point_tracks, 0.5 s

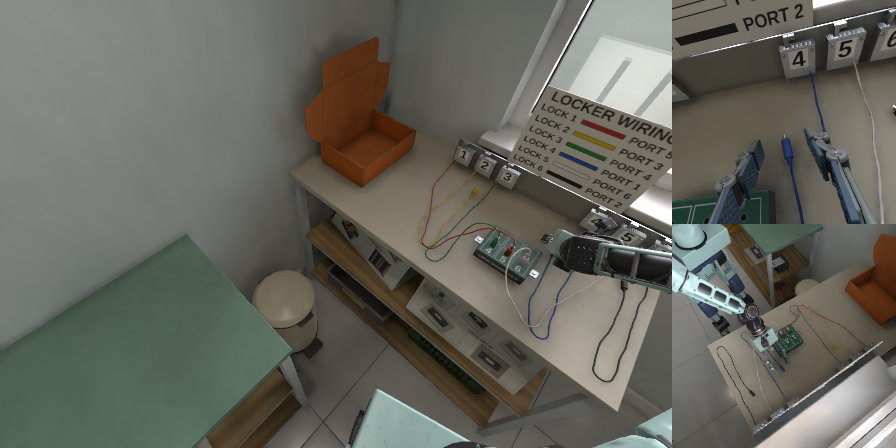R 616 61 859, 45 0 89, 78 49 -39, 58. Base. Camera 1538, 0 -62 -78
0: (569.6, 248.3, 0.752)
1: (545.0, 237.9, 0.874)
2: (575.4, 252.6, 0.844)
base: (0.000, 0.000, 0.000)

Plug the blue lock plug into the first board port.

0: (568.8, 249.8, 0.754)
1: (550.2, 241.4, 0.871)
2: (568.7, 250.6, 0.852)
